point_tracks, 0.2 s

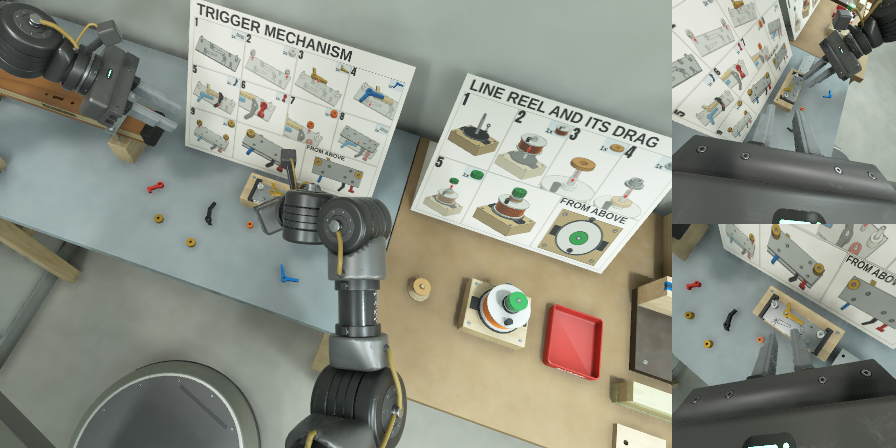R -107 -39 832, -33 -14 93, 88 -40 25, 20. L -273 -178 729, 70 32 64, -5 91 -41, 26. Base. Camera 843, 9 -41 -91
0: (293.1, 209.0, 0.720)
1: (268.1, 206.1, 0.827)
2: (287.4, 197.9, 0.837)
10: (92.8, 75.9, 0.653)
11: (166.3, 126.4, 0.720)
12: (172.0, 103.6, 0.739)
base: (0.000, 0.000, 0.000)

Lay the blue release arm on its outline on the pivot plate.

0: (307.5, 226.6, 0.716)
1: (275.6, 234.4, 0.818)
2: (291.3, 220.8, 0.831)
10: (93.1, 76.2, 0.653)
11: (166.5, 126.7, 0.720)
12: (172.2, 103.9, 0.739)
